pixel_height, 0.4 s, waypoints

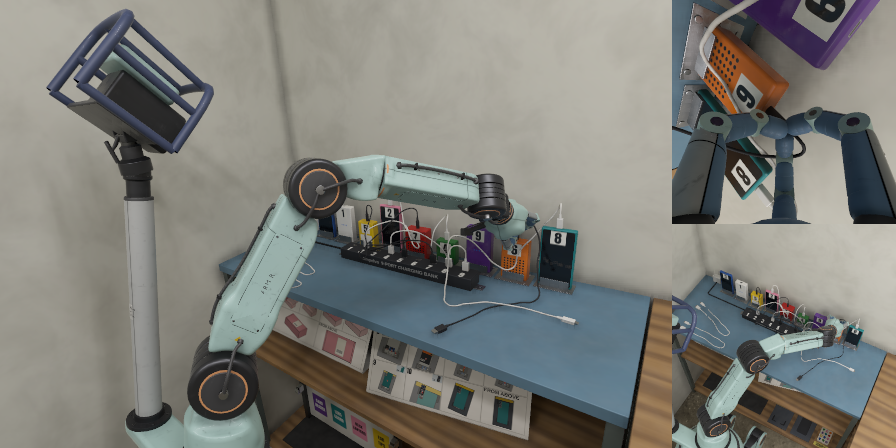R 406 398 898, 53 59 61, 36 -81 47, 1, tips 0 -5 129, 7 6 133, -9 6 133. Base. Camera 527, -4 34 94, 99 11 0

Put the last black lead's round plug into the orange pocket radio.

R516230129500500501499t500504497i486491489m514491489 B500500500
